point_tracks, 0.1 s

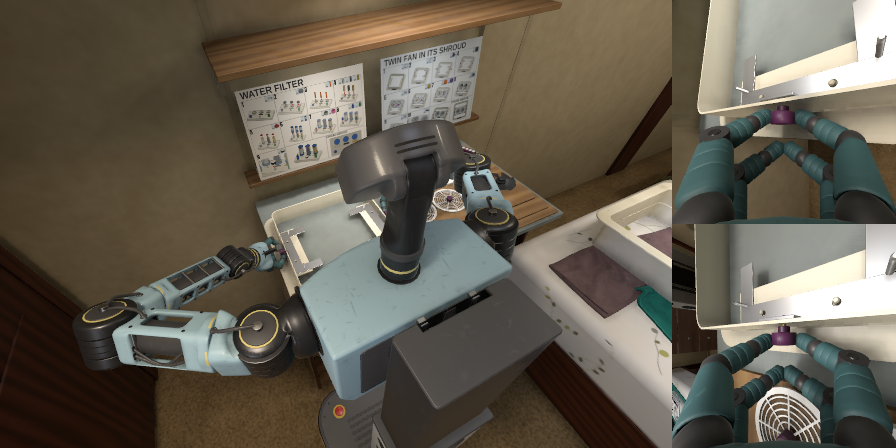R 197 -39 1114, -9 99 10, -29 -13 95, 19, tips 18 -17 130, 19 18 131, -19 6 127, -19 -6 127. L -192 97 1018, 33 -1 94, 36 92 -12, 19, tips 19 16 130, 19 -19 131, -19 -7 127, -19 6 127. Base. Camera 828, -6 -69 -72
0: (394.6, 177.7, 1.101)
1: (393.3, 212.4, 1.095)
2: (388.3, 211.4, 1.132)
3: (0.018, -0.017, 0.130)
4: (0.019, 0.018, 0.131)
5: (-0.019, 0.006, 0.127)
6: (-0.019, -0.006, 0.127)
10: (254.2, 257.0, 0.904)
11: (277.6, 258.7, 1.015)
12: (273.5, 247.4, 1.020)
13: (0.019, 0.016, 0.130)
14: (0.019, -0.019, 0.131)
15: (-0.019, -0.007, 0.127)
16: (-0.019, 0.006, 0.127)
base: (0.000, 0.000, 0.000)

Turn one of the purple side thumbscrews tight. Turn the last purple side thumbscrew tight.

0: (394.7, 177.7, 1.097)
1: (391.9, 212.3, 1.102)
2: (388.8, 211.4, 1.125)
3: (0.018, -0.015, 0.129)
4: (0.019, 0.013, 0.129)
5: (-0.019, 0.003, 0.126)
6: (-0.019, -0.003, 0.126)
10: (253.0, 255.7, 0.904)
11: (276.1, 256.6, 1.015)
12: (273.5, 249.4, 1.019)
13: (0.019, 0.014, 0.129)
14: (0.019, -0.015, 0.130)
15: (-0.019, -0.006, 0.126)
16: (-0.019, 0.005, 0.126)
